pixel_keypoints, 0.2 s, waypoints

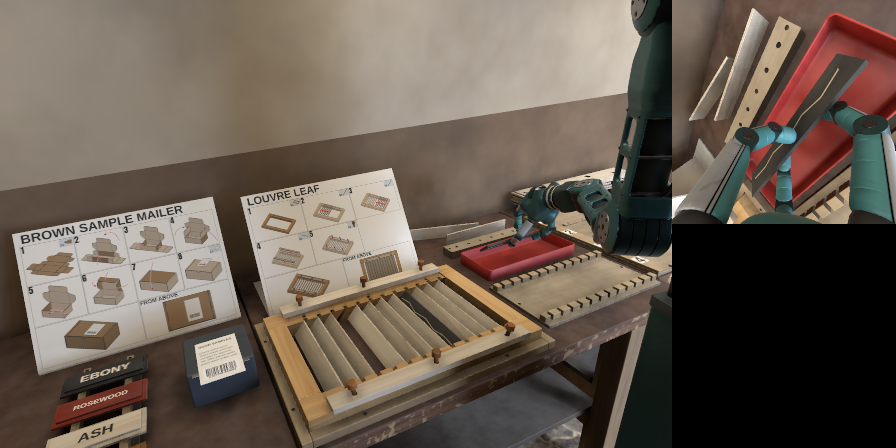R 508 23 1135, -14 60 78, 37 77 -52, 51, tips 0 7 141, 41 24 152, -41 24 151. Base. Camera 1369, -8 -92 -38

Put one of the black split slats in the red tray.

R703489515671511515688545512t500508494i498499500m503499500 B500500500
